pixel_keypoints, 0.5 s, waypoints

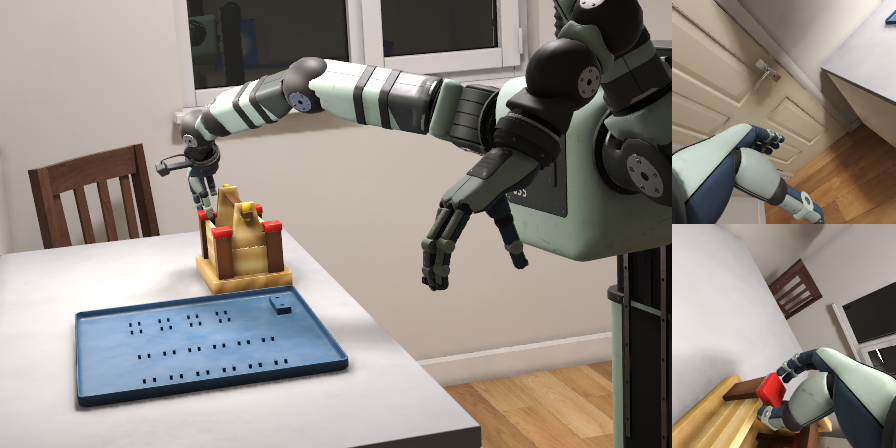R -250 -26 2160, 21 93 29, -29 -22 93, 42, tips 13 12 104, 20 66 105, 6 67 105, -9 34 55. L 135 42 1082, 7 97 22, 91 -15 39, 81, tips 13 10 103, 18 -89 104, 3 -89 105, -11 -90 102. Base. Camera 554, -7 -97 -22

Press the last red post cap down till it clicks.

R355392501374484503368476499t500505500i500495500m500495500r500500500 L633381500682551500593576500 B500500500
